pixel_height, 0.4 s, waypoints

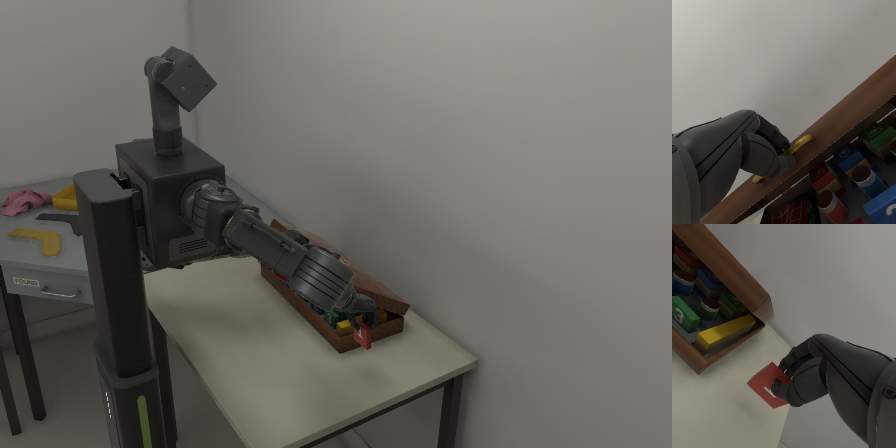R 77 901 1333, 10 99 8, 77 -13 62, 9, tips 13 30 103, 17 52 105, 4 52 104, -11 51 102, -23 50 92. L -75 856 1624, 55 77 33, -66 64 -40, 0, tips 13 -34 103, 17 -47 105, 3 -46 105, -11 -48 102, -24 -46 92. Base. Camera 1048, 1 42 91, 100 -2 0

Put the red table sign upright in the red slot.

R359324148500500500491t500514495i500491497m500496498r500498500l500500500 L313239231497499505500t501490497i500502500m500502499r500501499l501503499 B500500500
